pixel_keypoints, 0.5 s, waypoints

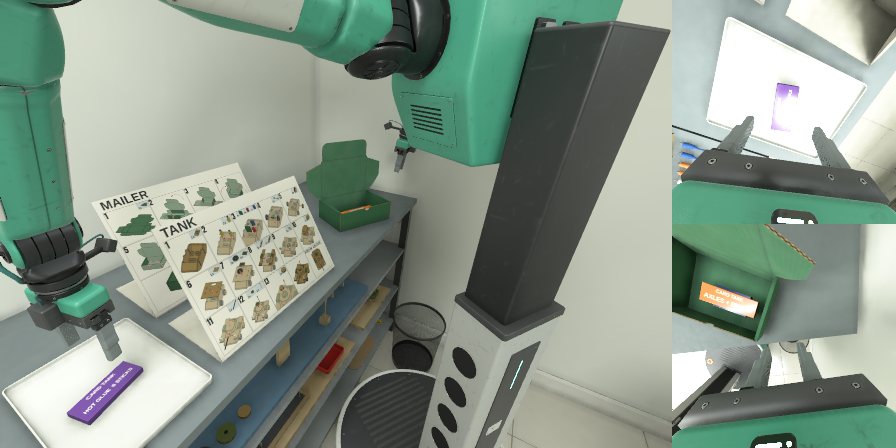R 254 -227 1243, -15 84 51, 46 -40 79, 37. L -415 204 522, -2 89 45, 95 15 -26, 86. Base. Camera 547, 3 -89 -45

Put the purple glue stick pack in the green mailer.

R569371500559417500563412500 L231620513280713510234690509 B500500500
